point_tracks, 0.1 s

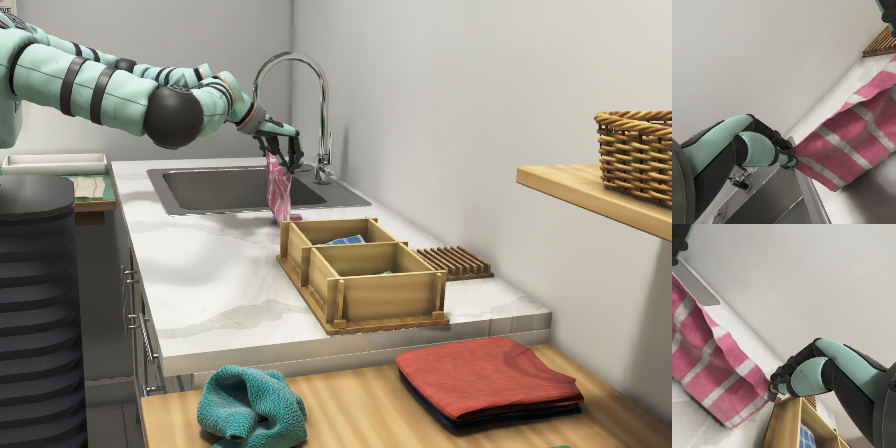R -92 -113 1453, 21 91 35, 92 -31 25, 0, tips 14 34 106, 19 44 106, 4 40 106. L -158 -164 1630, 21 92 34, -92 30 -25, 0, tips 14 -37 105, 19 -46 106, 4 -39 104. Base. Camera 443, 3 -96 -27
0: (274.2, 108.5, 1.411)
1: (284.1, 168.0, 1.450)
2: (293.4, 165.1, 1.455)
3: (0.014, 0.034, 0.106)
4: (0.019, 0.044, 0.106)
5: (0.004, 0.040, 0.106)
10: (251.5, 98.0, 1.589)
11: (260.4, 151.3, 1.628)
12: (268.8, 148.9, 1.633)
13: (0.014, -0.037, 0.105)
14: (0.019, -0.046, 0.106)
15: (0.004, -0.039, 0.104)
base: (0.000, 0.000, 0.000)

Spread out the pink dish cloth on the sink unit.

0: (264.3, 118.6, 1.409)
1: (274.3, 178.0, 1.449)
2: (283.7, 175.1, 1.454)
3: (0.013, 0.048, 0.101)
4: (0.017, 0.035, 0.103)
5: (0.004, 0.035, 0.103)
10: (241.7, 107.1, 1.587)
11: (251.3, 160.3, 1.626)
12: (259.8, 157.7, 1.631)
13: (0.014, -0.051, 0.100)
14: (0.017, -0.035, 0.102)
15: (0.004, -0.037, 0.104)
